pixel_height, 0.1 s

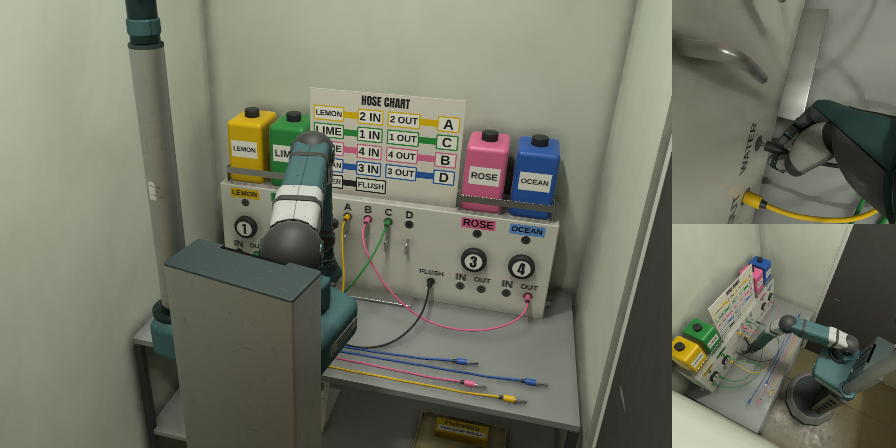R -37 1000 1674, -41 51 76, 61 77 -18, 9, tips 15 29 124, 15 64 126, 6 44 74. Base. Camera 1072, 0 45 89, 100 -1 0

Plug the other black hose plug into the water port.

R319270071500500500494t500504500i501494500m500500500
